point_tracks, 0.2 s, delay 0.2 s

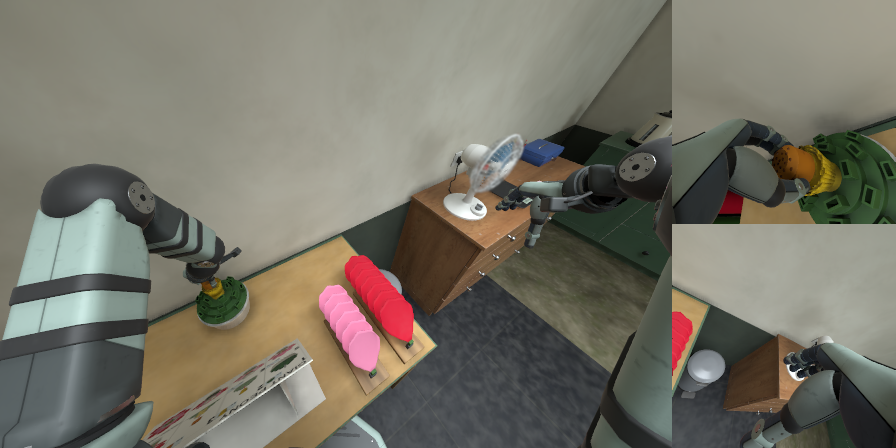R 345 -2 432, 0 71 71, 3 -71 71, 81, tips 13 -10 103, 18 89 104, 3 90 105, -11 90 102. L -391 176 686, -1 71 70, 89 33 -32, 32, tips 12 -19 105, 20 -64 106, 5 -63 106, -8 -34 55. Base. Camera 825, 0 -71 -71
0: (557.6, 167.0, 0.347)
1: (529.1, 242.0, 0.396)
2: (501.1, 205.1, 0.467)
3: (0.013, -0.010, 0.103)
4: (0.018, 0.089, 0.104)
5: (0.003, 0.090, 0.105)
6: (-0.011, 0.090, 0.102)
10: (189.8, 257.0, 0.601)
11: (213.4, 284.2, 0.677)
12: (201.4, 277.2, 0.694)
13: (0.012, -0.019, 0.105)
14: (0.020, -0.064, 0.106)
15: (0.005, -0.063, 0.106)
16: (-0.008, -0.034, 0.055)
base: (0.000, 0.000, 0.000)

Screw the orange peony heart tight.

0: (557.3, 166.9, 0.347)
1: (528.7, 241.9, 0.396)
2: (500.9, 205.0, 0.468)
10: (189.3, 256.7, 0.601)
11: (206.4, 285.3, 0.674)
12: (207.4, 275.9, 0.697)
13: (0.014, -0.039, 0.099)
14: (0.019, -0.051, 0.103)
15: (0.005, -0.050, 0.102)
16: (-0.008, -0.034, 0.052)
